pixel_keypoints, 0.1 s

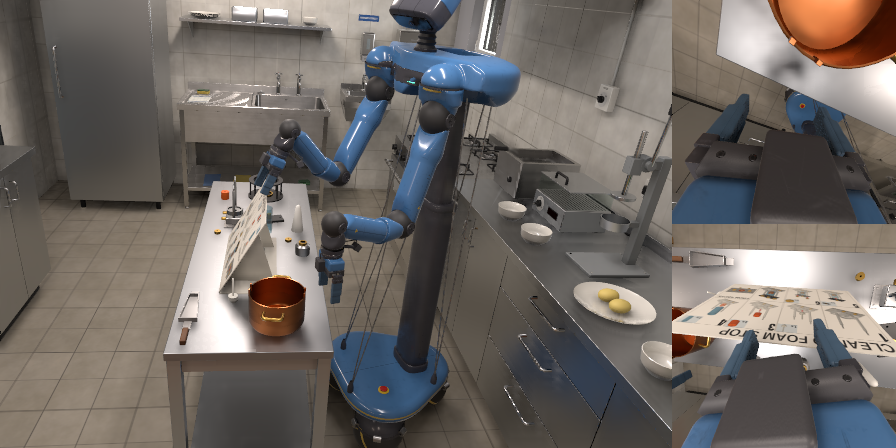R -262 -131 1812, -46 86 21, -36 -39 85, 80. L -21 202 1566, -7 90 42, -36 -42 83, 94. Base. Camera 962, 7 -90 -42

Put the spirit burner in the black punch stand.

R454401512442451511434437510 L495546500 B500500500
